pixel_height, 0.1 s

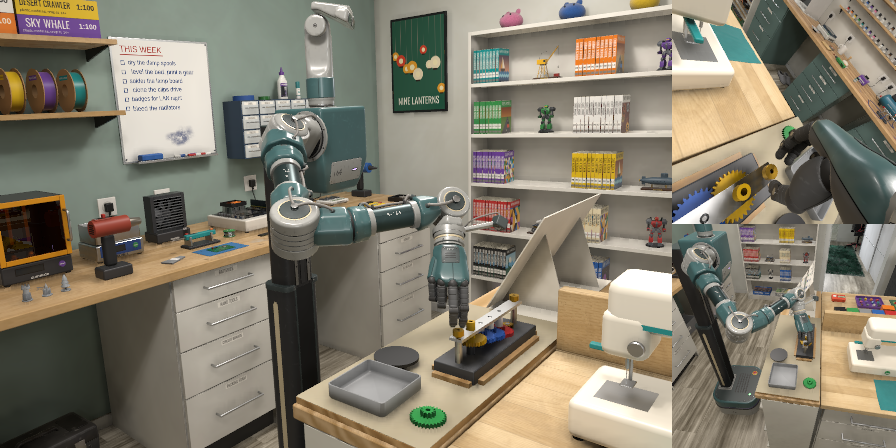R 216 410 1042, -1 100 1, -17 0 -99, 27, tips 15 26 124, 24 68 125, 6 69 125, -10 40 66, -21 39 59. Base. Camera 550, -1 20 98, 100 5 0

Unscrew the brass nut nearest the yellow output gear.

R457318135500500500505t500498500i500502501m500501500r500500500l500500500 B500500500
